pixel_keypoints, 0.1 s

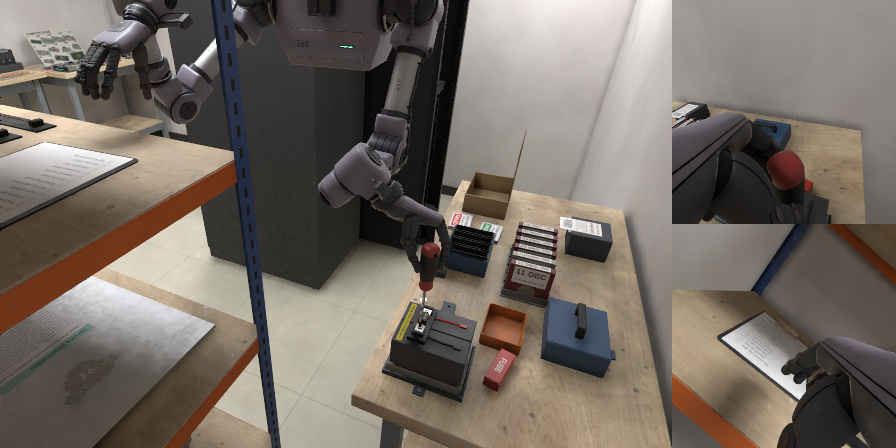R -409 -253 821, -12 94 31, -32 25 -91, 96, tips 15 -12 123, 26 105 124, 5 106 125, -16 106 122, -40 102 103. L 175 76 797, 12 99 3, -98 12 -18, 25, tips 15 -26 124, 22 -66 125, 5 -65 125, -12 -42 56, -28 -40 51. Base. Camera 755, 0 -85 -52

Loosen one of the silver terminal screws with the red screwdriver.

R288204500 L601459494585553504601556485t505462484i498519493m500518492r500501501l500500500 B500500500
